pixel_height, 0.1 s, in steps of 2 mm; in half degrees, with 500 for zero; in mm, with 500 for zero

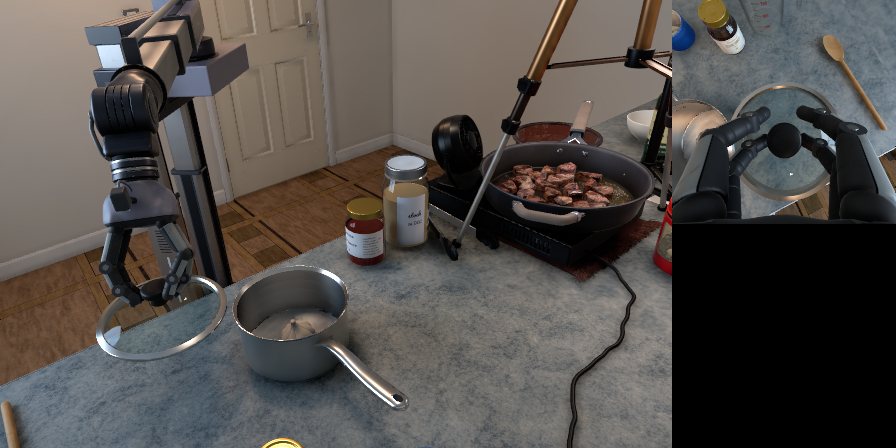R -275 395 527, 9 87 -49, -98 0 -18, 28, tips 18 -22 147, 18 22 147, -18 24 147, -18 -24 147. Camera 1475, -4 50 86, 100 7 0

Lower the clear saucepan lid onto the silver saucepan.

R189282540500495500501t500500500i500501500m500489497r500512497
